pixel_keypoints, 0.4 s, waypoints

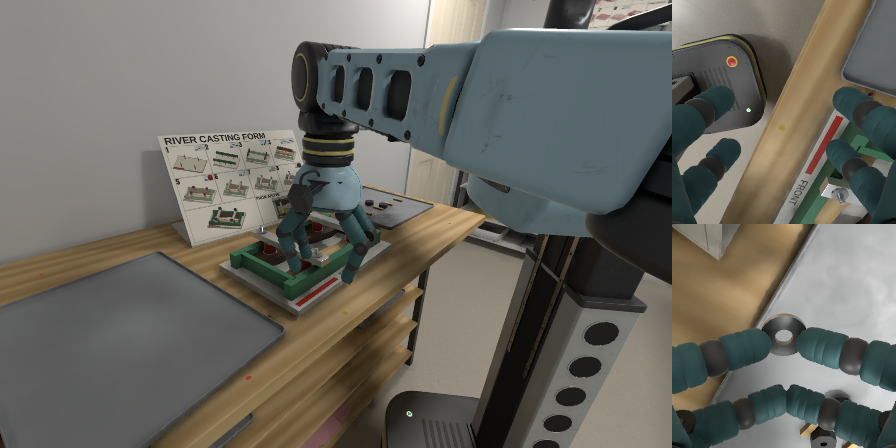R -6 -127 1051, -4 92 39, 18 -38 91, 12, tips 19 -14 107, 19 14 108, -19 7 108, -19 -4 108. L -14 50 404, -3 92 39, -95 -15 28, 56, tips 19 36 131, 19 -36 131, -19 -36 131, -19 36 131. Base. Camera 376, 4 -92 -39

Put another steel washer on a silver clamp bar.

R487395321485457333487455326t500503498i500494496m500493495r500507495 L491423499461546501517563498i500500500m500500500r500500500 B500500500
